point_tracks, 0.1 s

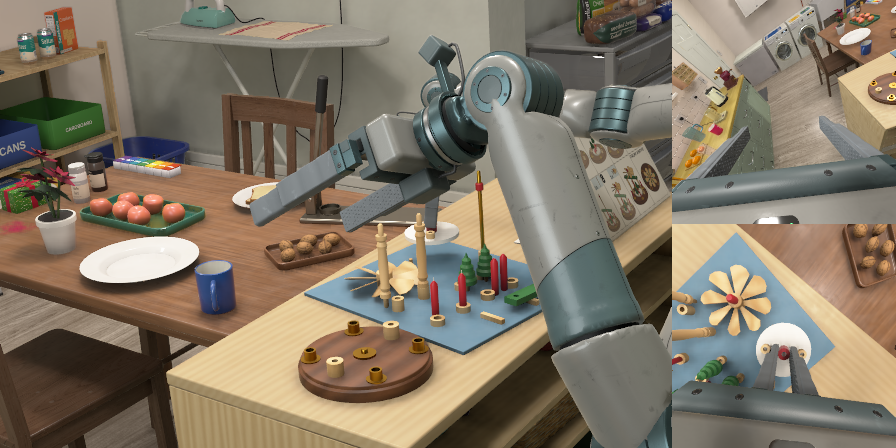R 189 -10 2233, -5 93 37, 14 -36 92, 20. L -26 -10 1146, -71 41 57, 64 5 77, 128. Base. Camera 876, -9 -93 -35
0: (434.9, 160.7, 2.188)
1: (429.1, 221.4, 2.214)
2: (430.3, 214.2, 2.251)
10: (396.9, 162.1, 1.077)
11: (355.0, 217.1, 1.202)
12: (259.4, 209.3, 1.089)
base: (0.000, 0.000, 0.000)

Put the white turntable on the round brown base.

0: (418.5, 147.4, 2.140)
1: (413.6, 208.1, 2.173)
2: (413.3, 204.5, 2.192)
10: (396.7, 162.5, 1.077)
11: (354.8, 217.4, 1.202)
12: (259.2, 209.6, 1.089)
